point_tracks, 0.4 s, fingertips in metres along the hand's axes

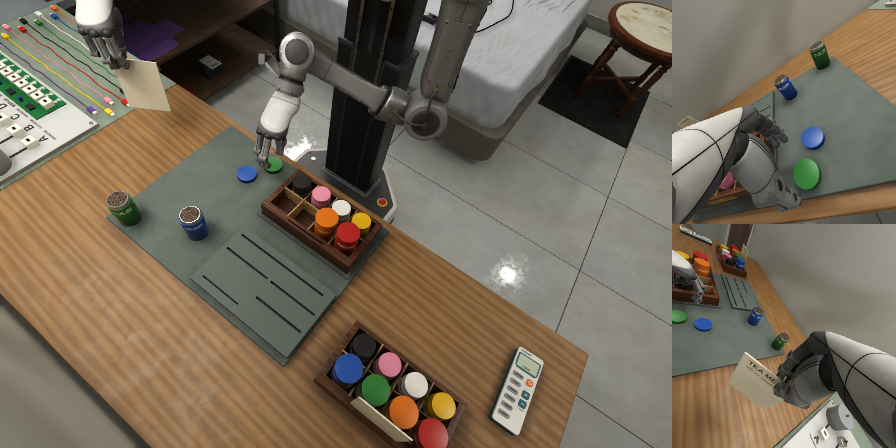R -477 -363 806, -10 52 85, 7 86 -51, 0, tips 18 46 133, 25 60 134, 7 58 132, -11 43 71. L -157 -185 899, -10 52 85, 37 -78 51, 73, tips 11 -6 134, 25 -95 136, 7 -96 135, -11 -44 71. Base. Camera 770, 10 -51 -85
0: (95.7, 4.0, 0.704)
1: (121.7, 56.9, 0.811)
2: (119.6, 62.5, 0.801)
3 thumb: (0.018, 0.046, 0.133)
4 index: (0.025, 0.060, 0.134)
5 middle: (0.007, 0.058, 0.132)
6 ring: (-0.011, 0.043, 0.071)
10: (269.2, 110.8, 0.797)
11: (280.3, 136.2, 0.923)
12: (263.1, 161.4, 0.875)
13 thumb: (0.011, -0.006, 0.134)
14 index: (0.025, -0.095, 0.136)
15 middle: (0.007, -0.096, 0.135)
16 ring: (-0.011, -0.044, 0.071)
base: (0.000, 0.000, 0.000)

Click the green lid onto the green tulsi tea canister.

0: (95.9, 4.1, 0.703)
1: (121.9, 57.0, 0.811)
2: (119.8, 62.6, 0.800)
3 thumb: (0.022, 0.066, 0.124)
4 index: (0.023, 0.050, 0.130)
5 middle: (0.006, 0.049, 0.128)
10: (268.2, 113.5, 0.811)
11: (279.1, 138.0, 0.937)
12: (262.4, 163.1, 0.889)
13 thumb: (0.012, -0.006, 0.134)
